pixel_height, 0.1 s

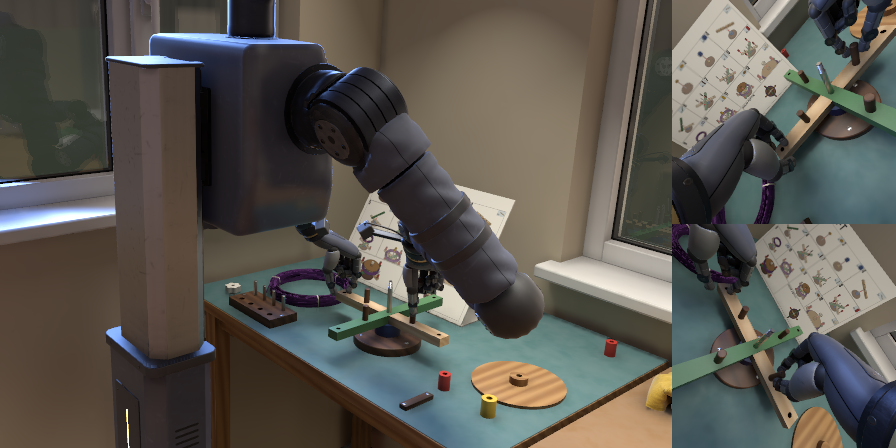R 175 558 1345, 1 100 -3, 27 3 96, 1, tips 15 34 125, 16 57 126, 6 45 63, -10 43 56, -22 41 51. L 35 578 1480, 0 100 0, -92 0 -39, 9, tips 15 -29 124, 15 -64 125, 7 -44 74, -10 -40 66, -22 -39 60. Base. Camera 658, 1 28 96, 100 -4 0

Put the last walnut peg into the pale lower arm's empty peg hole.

R414305101500500500502t500499500i500503500m500500500r500500500l500500500 L341288079500500501501t500501500i499500500m500501499r500500500l500500500 B500500500
